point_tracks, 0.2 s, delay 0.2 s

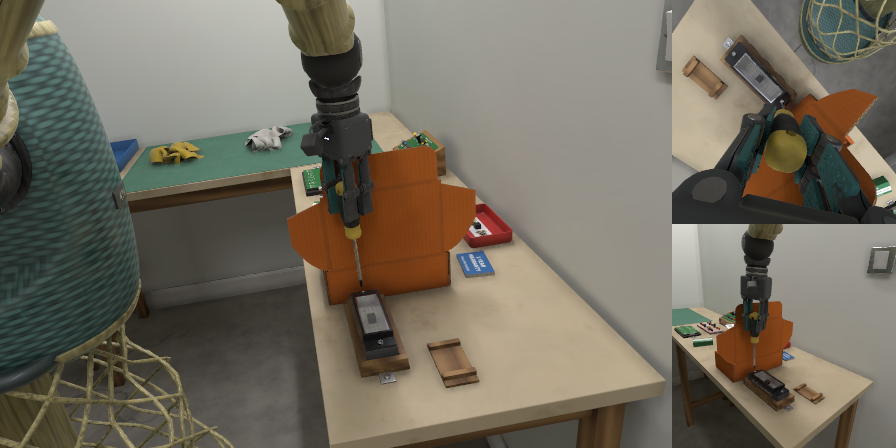R 22 -34 840, 12 87 47, -60 -31 74, 31. Camera 549, -12 -90 -42
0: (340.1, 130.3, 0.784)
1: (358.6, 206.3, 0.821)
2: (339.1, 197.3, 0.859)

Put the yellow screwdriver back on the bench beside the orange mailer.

0: (286.7, 104.6, 0.754)
1: (305.7, 184.9, 0.790)
2: (293.4, 177.8, 0.823)
